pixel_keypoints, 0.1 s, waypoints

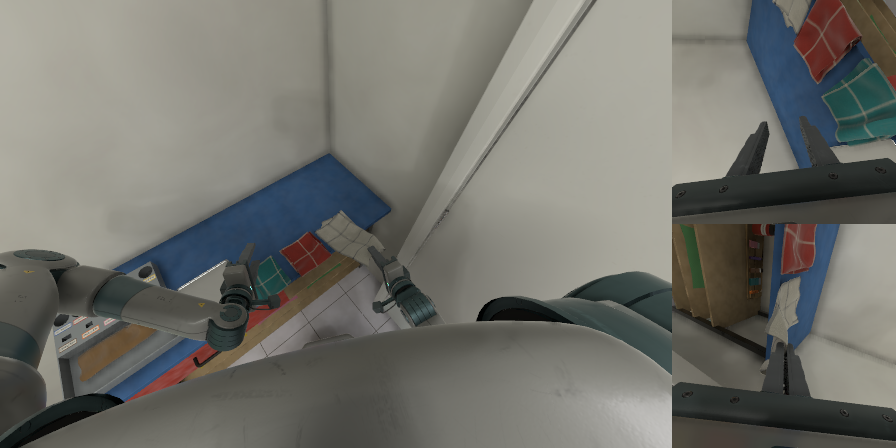R 124 93 812, -32 -48 82, -27 -78 -56, 3. L -248 94 710, -12 -44 89, 7 89 45, 51. Base. Head -12 58. Camera 1607, 0 -53 -85

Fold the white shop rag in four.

R554573492537544497535533491 L408584500419560500414530501 B500500500 E499499
